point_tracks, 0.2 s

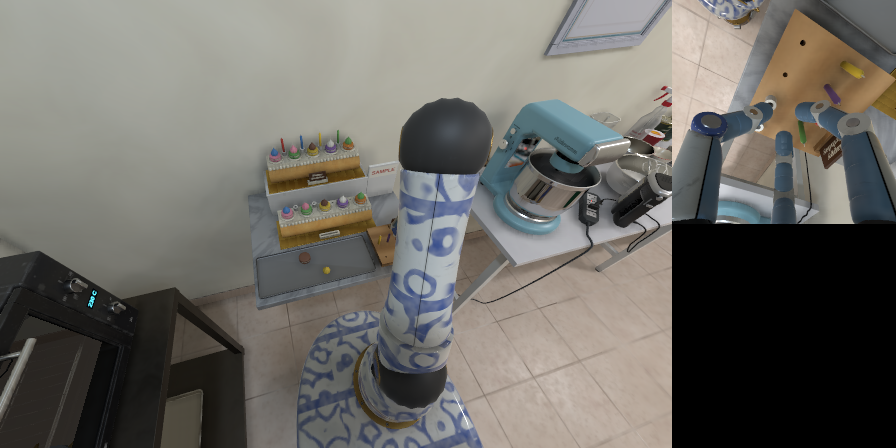R 222 43 786, 0 63 78, -24 -75 61, 26, tips 0 -21 147, 18 10 147, -18 11 147. Base. Head -14 51. Camera 723, 0 -63 -78
0: (416.1, 211.0, 0.693)
1: (409.6, 242.6, 0.772)
2: (403.4, 231.0, 0.800)
3: (0.000, -0.021, 0.147)
4: (0.018, 0.010, 0.147)
5: (-0.018, 0.011, 0.147)
base: (0.000, 0.000, 0.000)
head: (-0.251, 0.892)

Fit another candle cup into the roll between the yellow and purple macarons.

0: (421.1, 215.8, 0.698)
1: (414.3, 246.8, 0.777)
2: (408.0, 235.1, 0.805)
4: (0.018, 0.011, 0.147)
head: (-0.248, 0.891)
